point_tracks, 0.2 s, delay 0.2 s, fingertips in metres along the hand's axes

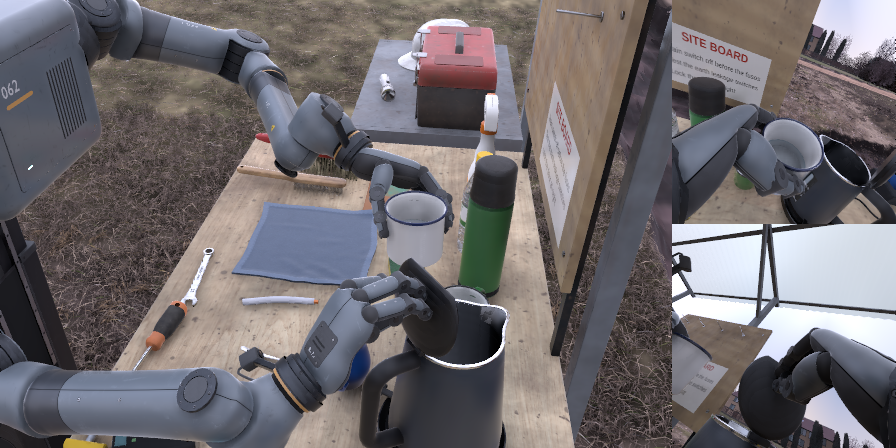R 80 88 707, 86 -14 49, 14 -85 -50, 6, tips 18 36 123, 24 55 125, 6 61 125, -13 50 121. L 111 1 895, 17 92 -35, -98 12 -16, 74, tips 17 -3 124, 28 -93 125, 6 -95 124, -17 -91 121. Camera 761, -1 -83 -56
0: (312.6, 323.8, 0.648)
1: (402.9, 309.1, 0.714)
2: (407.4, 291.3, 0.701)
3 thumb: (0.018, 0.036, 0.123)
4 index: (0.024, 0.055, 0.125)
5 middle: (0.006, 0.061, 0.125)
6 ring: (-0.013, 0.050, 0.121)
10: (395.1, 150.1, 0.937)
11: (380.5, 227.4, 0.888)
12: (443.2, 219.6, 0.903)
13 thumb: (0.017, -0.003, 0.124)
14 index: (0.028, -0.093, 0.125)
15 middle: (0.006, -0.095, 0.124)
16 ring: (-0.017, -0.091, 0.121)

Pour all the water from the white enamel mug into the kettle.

0: (312.8, 326.0, 0.649)
1: (404.0, 308.0, 0.711)
2: (407.3, 294.1, 0.701)
3 thumb: (0.016, 0.064, 0.110)
4 index: (0.022, 0.033, 0.114)
5 middle: (0.006, 0.040, 0.112)
10: (448.5, 158.8, 0.879)
11: (439.8, 241.1, 0.831)
12: (495.7, 234.6, 0.843)
13 thumb: (0.021, -0.043, 0.118)
14 index: (0.026, -0.075, 0.126)
15 middle: (0.006, -0.082, 0.124)
16 ring: (-0.016, -0.083, 0.121)
